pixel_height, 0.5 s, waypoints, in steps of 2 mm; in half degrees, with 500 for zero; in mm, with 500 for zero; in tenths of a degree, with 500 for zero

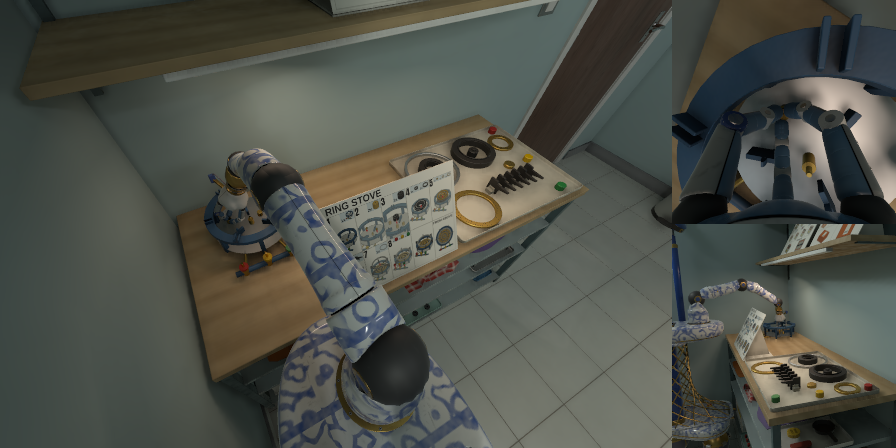R -363 752 618, -40 92 1, 80 35 49, 9, tips 0 -10 146, 11 2 145, -15 5 148. Base. Camera 1599, 0 79 61, 100 0 0

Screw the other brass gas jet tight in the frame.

R228217421450615501491t500498501i500506502m508499496 B500500500
